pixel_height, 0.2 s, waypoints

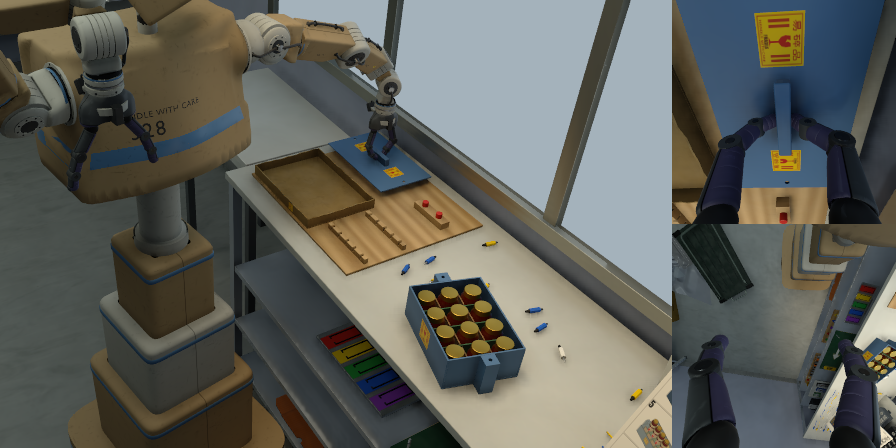R -323 711 1081, 0 100 0, 74 0 67, 126, tips 0 -74 146, 0 74 147. L 214 1173 1945, 0 100 0, 86 1 51, 9, tips 0 13 145, 0 -13 146. Base. Camera 1222, 4 59 80, 100 -7 0

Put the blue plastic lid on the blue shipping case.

R114168510500500500500 L380145079500499500491t500477487i500536478 B500500500
